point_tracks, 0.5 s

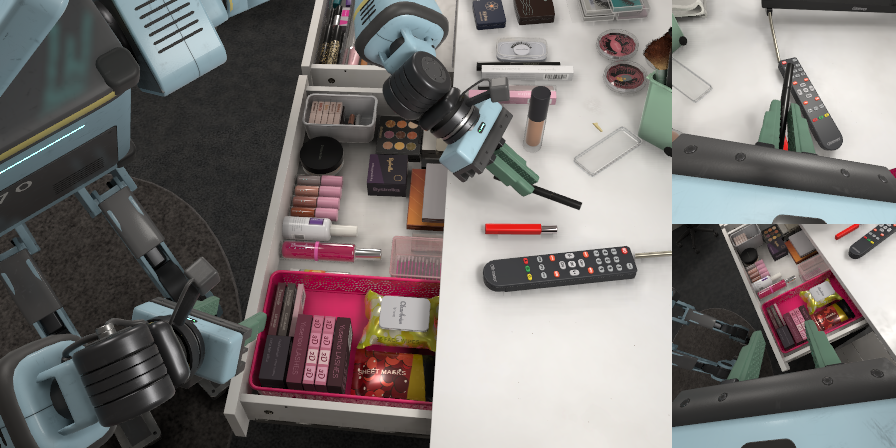R -115 102 874, 33 -14 93, 92 27 -29, 50. L 267 -59 1098, 76 61 22, -47 75 -46, 10. Camera 1748, -9 -58 -81
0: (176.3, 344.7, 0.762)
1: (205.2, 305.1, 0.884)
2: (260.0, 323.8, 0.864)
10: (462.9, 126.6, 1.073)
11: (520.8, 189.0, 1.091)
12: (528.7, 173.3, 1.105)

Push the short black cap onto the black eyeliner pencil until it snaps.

0: (176.3, 344.6, 0.762)
1: (205.2, 305.0, 0.884)
2: (260.0, 323.6, 0.864)
10: (494.7, 147.8, 1.125)
11: (558.2, 188.4, 1.158)
12: (558.2, 177.7, 1.169)
